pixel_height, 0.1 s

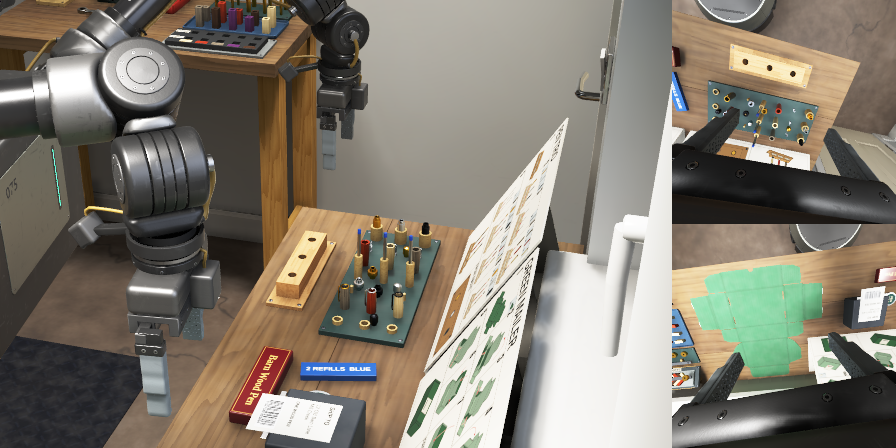R -150 640 836, 0 100 0, 14 0 99, 110. L 9 790 1627, 0 100 0, 25 0 97, 110. Base. Camera 1022, 0 50 87, 100 -1 0

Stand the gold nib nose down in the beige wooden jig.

R176362383 L340148226500500500493 B500500500
